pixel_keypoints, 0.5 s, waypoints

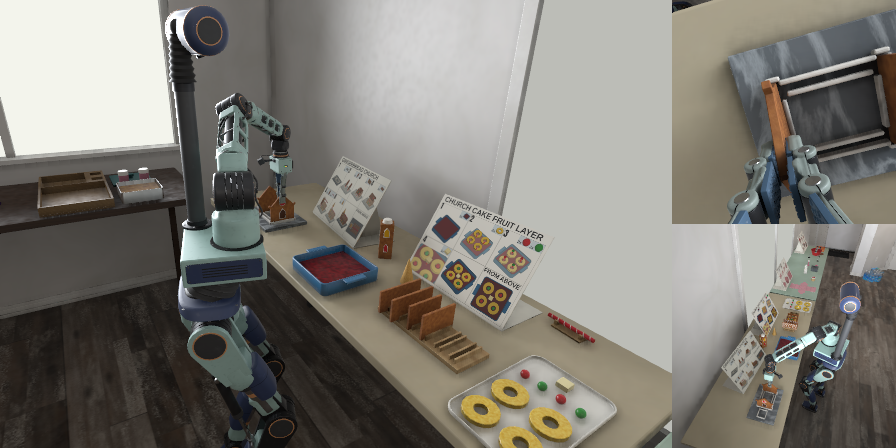R -235 -111 1822, -3 93 38, -53 -33 78, 7. Base. Camera 731, 3 -92 -38

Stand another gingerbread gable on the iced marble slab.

R444421501447464497443459504
